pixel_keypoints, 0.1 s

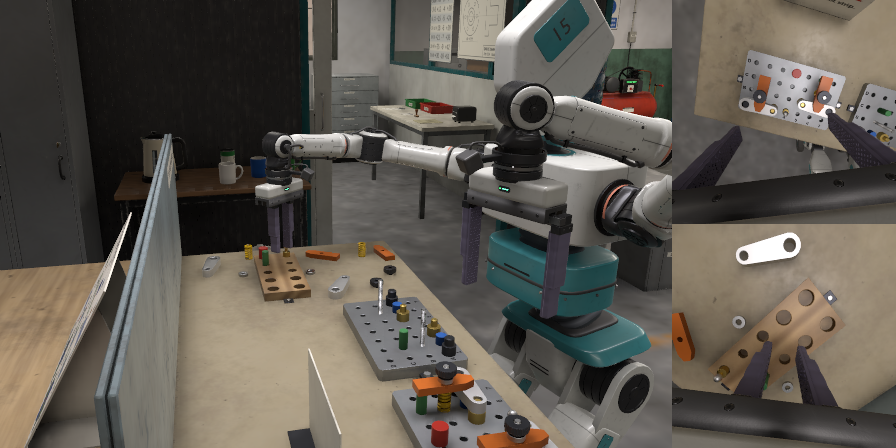R -139 55 1560, 1 96 29, -60 24 -76, 36. L 242 94 860, 0 95 30, -59 -24 77, 128. Base. Camera 1476, 0 -95 -30

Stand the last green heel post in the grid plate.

R433457530441518530427527530 L676476500 B500500500
